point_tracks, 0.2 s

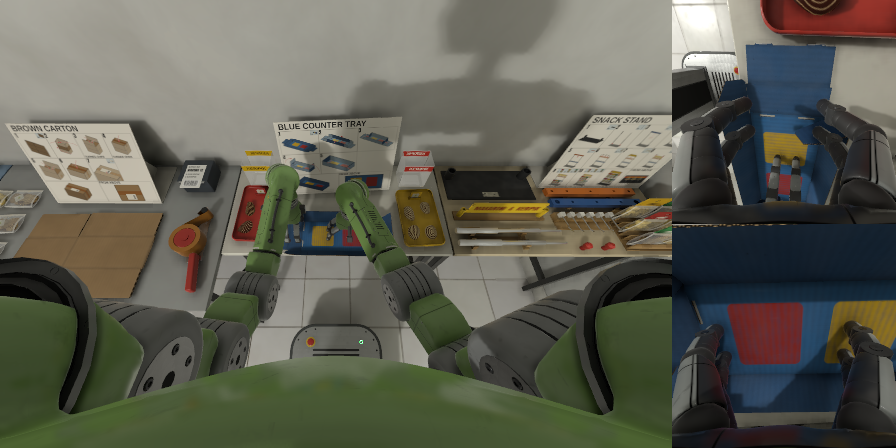R 46 36 899, 0 47 88, -100 -1 0, 126, tips 19 -75 146, 18 74 146, -18 74 146, -18 -75 146. L -146 19 863, 0 56 83, 1 -83 56, 72, tips 18 44 147, 18 -44 147, -18 -44 147, -18 44 147. Base. Head 0 62. Camera 822, 0 -47 -88
0: (348.9, 216.9, 0.793)
1: (366.8, 232.9, 0.899)
2: (327.7, 232.6, 0.900)
3: (0.019, -0.075, 0.146)
4: (0.018, 0.074, 0.146)
5: (-0.018, 0.074, 0.146)
6: (-0.018, -0.075, 0.146)
10: (288.9, 207.8, 0.763)
11: (295.5, 217.7, 0.888)
12: (292.7, 239.3, 0.837)
13: (0.018, 0.044, 0.147)
14: (0.018, -0.044, 0.147)
15: (-0.018, -0.044, 0.147)
16: (-0.018, 0.044, 0.147)
base: (0.000, 0.000, 0.000)
head: (0.001, 1.079)

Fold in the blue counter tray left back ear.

0: (349.2, 219.6, 0.806)
1: (365.8, 235.3, 0.911)
2: (329.2, 235.0, 0.911)
3: (0.018, -0.071, 0.147)
4: (0.018, 0.074, 0.147)
5: (-0.018, 0.074, 0.147)
6: (-0.018, -0.071, 0.148)
10: (293.4, 208.7, 0.759)
11: (299.4, 217.9, 0.885)
12: (296.9, 240.0, 0.835)
16: (-0.018, 0.043, 0.147)
